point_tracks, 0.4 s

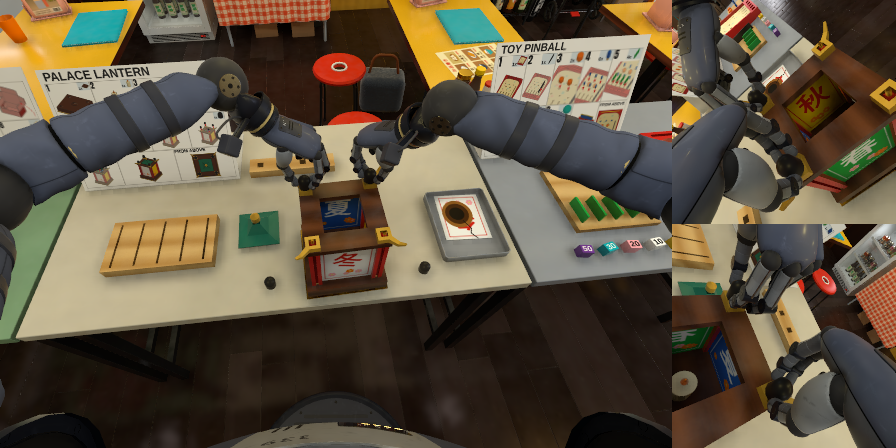R 68 -98 638, 0 56 83, -74 -56 38, 18, tips 14 30 124, 24 63 125, 7 64 125, -10 41 57, -22 41 51. L -61 -84 628, 0 56 83, -100 2 -2, 17, tips 16 -30 124, 24 -62 126, 6 -62 125, -10 -41 57, -22 -41 52. Base. Head 0 56. Camera 693, 0 -56 -83
0: (375.6, 123.9, 0.538)
1: (377.0, 178.2, 0.631)
2: (362.0, 168.7, 0.645)
3: (0.014, 0.030, 0.124)
4: (0.024, 0.063, 0.125)
5: (0.007, 0.064, 0.125)
6: (-0.010, 0.041, 0.057)
7: (-0.022, 0.041, 0.051)
10: (297.6, 130.4, 0.528)
11: (293.8, 179.7, 0.627)
12: (312.9, 179.4, 0.628)
13: (0.016, -0.030, 0.124)
14: (0.024, -0.062, 0.126)
15: (0.006, -0.062, 0.125)
16: (-0.010, -0.041, 0.057)
17: (-0.022, -0.041, 0.052)
base: (0.000, 0.000, 0.000)
head: (-0.002, 0.978)

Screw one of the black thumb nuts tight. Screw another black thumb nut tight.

0: (375.7, 123.3, 0.539)
1: (370.3, 177.2, 0.632)
2: (369.1, 168.6, 0.645)
3: (0.016, 0.040, 0.121)
4: (0.023, 0.058, 0.124)
5: (0.006, 0.059, 0.123)
6: (-0.010, 0.042, 0.057)
7: (-0.021, 0.041, 0.052)
10: (298.3, 130.6, 0.528)
11: (299.7, 176.6, 0.632)
12: (307.8, 182.6, 0.624)
13: (0.016, -0.042, 0.120)
14: (0.023, -0.054, 0.124)
15: (0.006, -0.056, 0.123)
16: (-0.010, -0.043, 0.056)
17: (-0.021, -0.041, 0.052)
